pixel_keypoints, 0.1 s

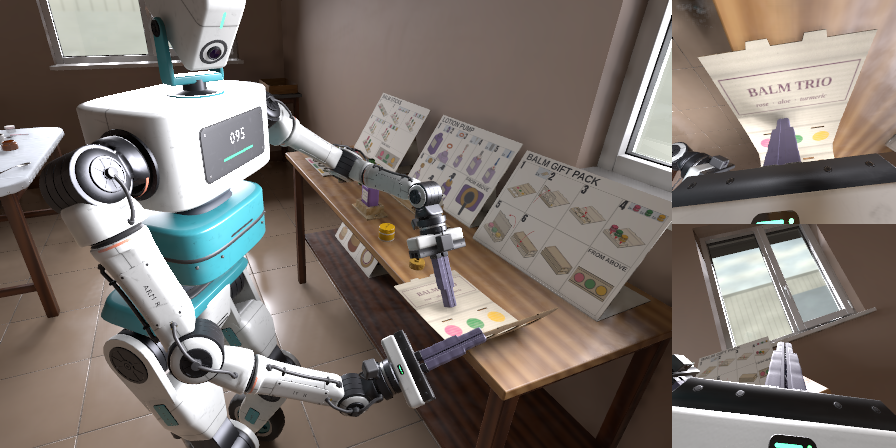R 260 208 762, 89 -45 -9, 35 79 -51, 1. L 267 183 974, 22 98 -2, 91 -20 36, 0. Base. Camera 628, 1 -89 -46

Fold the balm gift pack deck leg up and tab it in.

R580702503630644518635654518 L598545504612617506605621506 B500500500
